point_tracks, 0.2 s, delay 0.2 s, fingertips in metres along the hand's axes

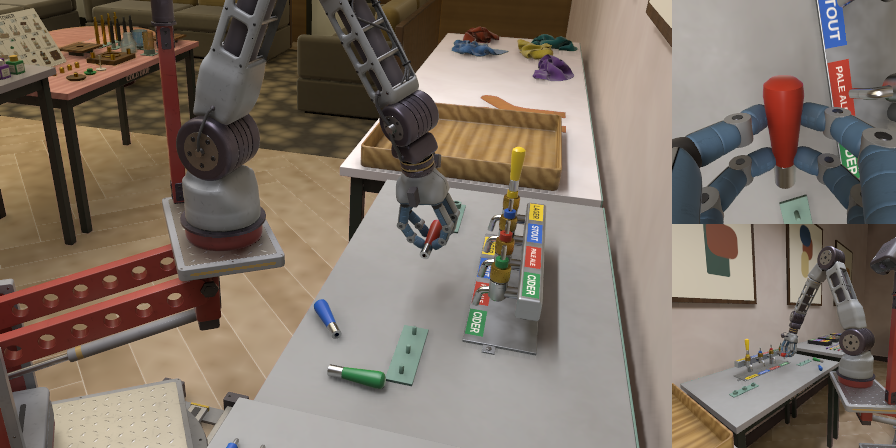R 181 25 1267, 23 81 53, 88 6 -47, 18, tips 18 -17 145, 18 17 146, -18 14 144, -18 -13 144. Base. Camera 700, 2 -89 -45
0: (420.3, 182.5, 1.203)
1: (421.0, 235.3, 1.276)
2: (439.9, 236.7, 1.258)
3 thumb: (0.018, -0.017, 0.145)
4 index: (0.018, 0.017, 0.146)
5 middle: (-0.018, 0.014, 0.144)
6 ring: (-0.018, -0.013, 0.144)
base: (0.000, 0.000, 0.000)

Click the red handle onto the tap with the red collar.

0: (425.1, 177.2, 1.158)
1: (449.0, 212.6, 1.245)
2: (458.5, 215.9, 1.229)
3 thumb: (0.018, 0.014, 0.128)
4 index: (0.018, -0.027, 0.115)
5 middle: (-0.018, -0.025, 0.118)
6 ring: (-0.018, 0.025, 0.118)
